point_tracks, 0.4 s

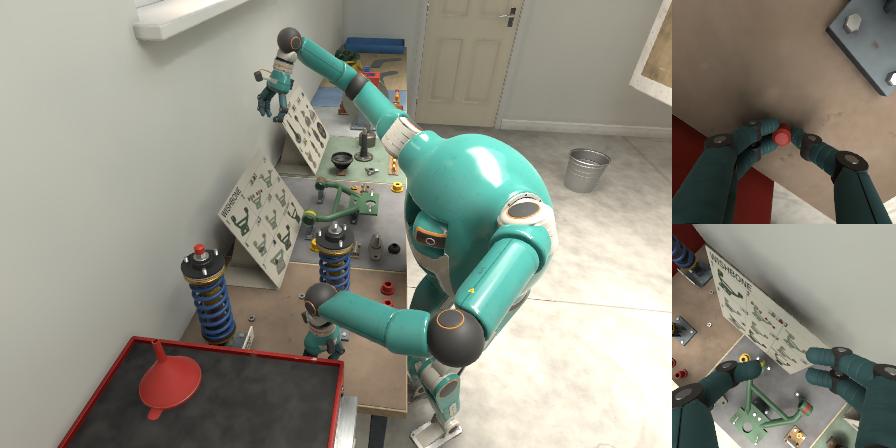R -205 -325 1289, -30 88 36, -59 -47 66, 42, tips 0 -30 129, 12 29 130, -12 29 130. L -30 351 1013, 0 82 58, 86 -30 42, 11, tips 0 15 145, 12 -13 146, -12 -14 146. Base. Camera 895, 0 -81 -58
0: (278.7, 79.5, 1.245)
1: (273.9, 121.5, 1.268)
2: (264.2, 115.4, 1.309)
3: (0.000, -0.030, 0.129)
4: (0.012, 0.029, 0.130)
5: (-0.012, 0.029, 0.130)
10: (321.6, 334.2, 0.944)
11: (328.3, 364.0, 1.020)
12: (317.1, 369.7, 1.006)
13: (0.000, 0.015, 0.145)
14: (0.012, -0.013, 0.146)
15: (-0.012, -0.014, 0.146)
base: (0.000, 0.000, 0.000)

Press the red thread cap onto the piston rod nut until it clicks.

0: (278.8, 79.5, 1.245)
1: (274.0, 121.5, 1.268)
2: (264.2, 115.3, 1.309)
3: (0.000, -0.031, 0.129)
4: (0.012, 0.030, 0.130)
5: (-0.012, 0.030, 0.130)
10: (321.7, 309.8, 0.900)
11: (326.5, 343.8, 0.973)
12: (319.1, 347.4, 0.964)
13: (0.000, 0.006, 0.141)
14: (0.012, -0.005, 0.143)
15: (-0.012, -0.007, 0.144)
